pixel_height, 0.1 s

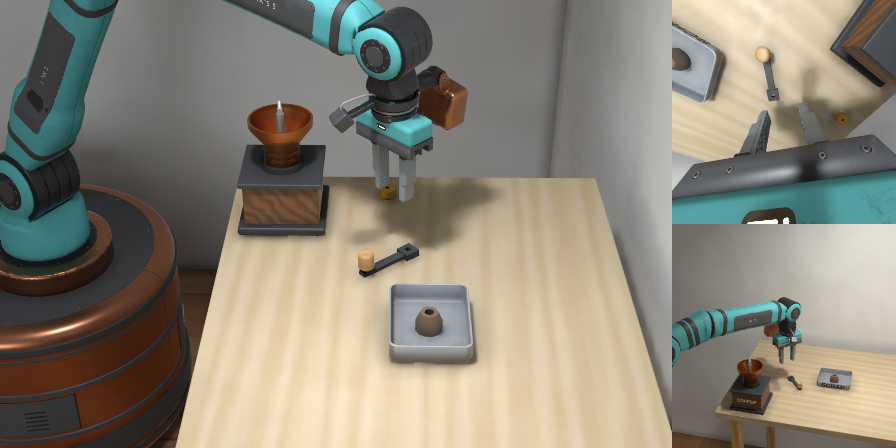R 69 824 1383, 2 100 2, -66 0 75, 40. Camera 939, -1 54 84, 100 2 0

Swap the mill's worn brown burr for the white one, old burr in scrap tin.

R407213072499509499500
